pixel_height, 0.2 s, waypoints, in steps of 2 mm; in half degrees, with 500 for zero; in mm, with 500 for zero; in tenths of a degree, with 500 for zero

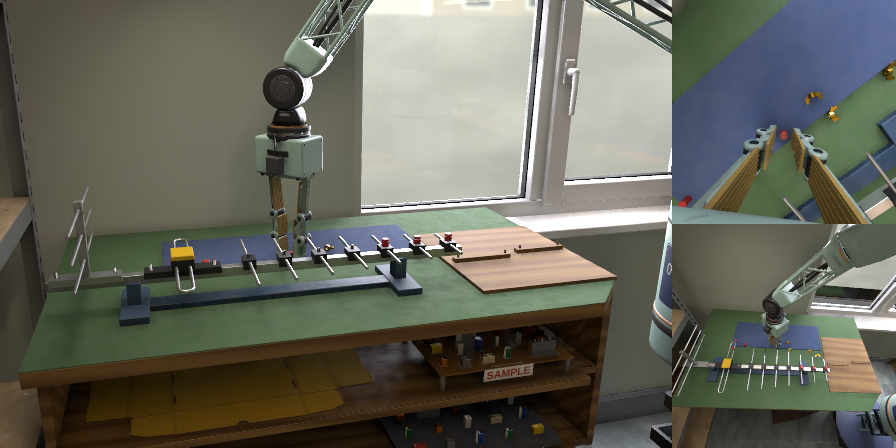R -96 457 1328, 0 100 0, 86 0 -51, 32. Base. Camera 1293, 0 29 96, 100 0 0

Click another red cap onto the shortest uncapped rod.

R290245418500500500468
